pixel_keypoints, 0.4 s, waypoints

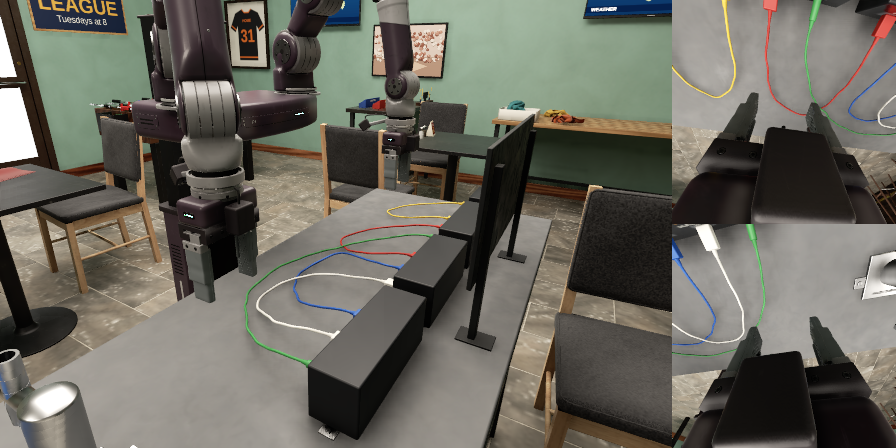R -150 74 560, 0 93 37, -51 32 -80, 70. L 152 -109 1015, 0 93 36, -52 31 -80, 70. Base. Camera 439, 1 -93 -38

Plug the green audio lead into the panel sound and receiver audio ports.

R377451499409556500361597500 L560358503550437504564425504 B500500500
